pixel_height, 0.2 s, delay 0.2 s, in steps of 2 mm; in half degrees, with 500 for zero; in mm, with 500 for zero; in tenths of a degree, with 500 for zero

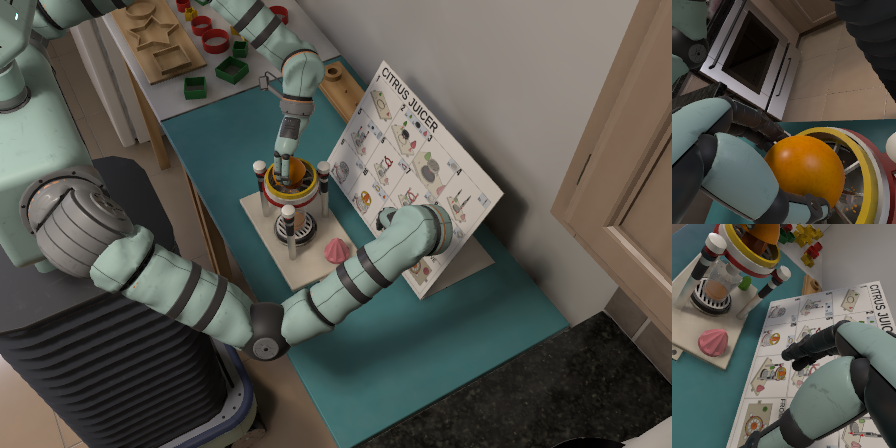R 87 966 658, 0 100 0, -21 0 98, 81, tips 12 -8 104, 18 86 105, 3 86 105. L -101 981 854, 1 100 0, 21 0 98, 51, tips 17 -7 104, 17 -71 105, 3 -71 104. Base. Camera 1999, -1 81 59, 100 1 0

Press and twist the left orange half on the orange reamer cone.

R388245517t500500500i500500500m500500500 L287169507500424500485t498466492i500521497m501511499 B500500500
